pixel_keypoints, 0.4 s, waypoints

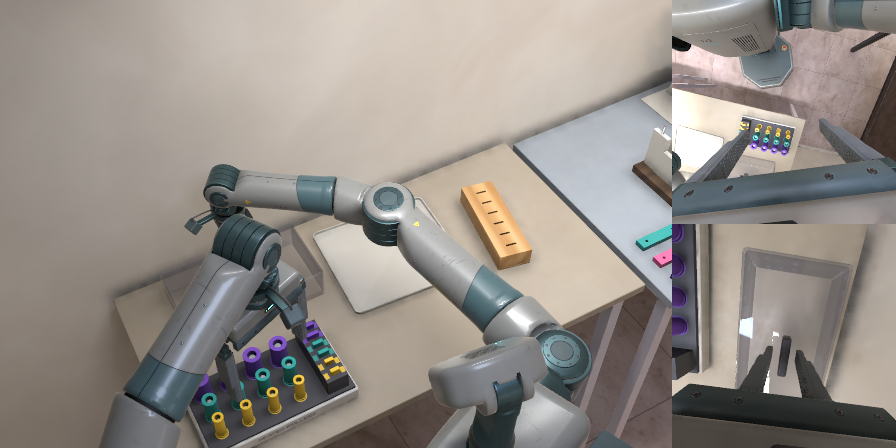R -215 98 1896, 4 67 74, -46 -64 61, 42. L -102 204 1261, 4 67 74, -65 58 -49, 128. Base. Camera 1550, -4 -68 -74

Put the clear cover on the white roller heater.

R397506497405564504402556490 L423629501396751500464653500 B501500500
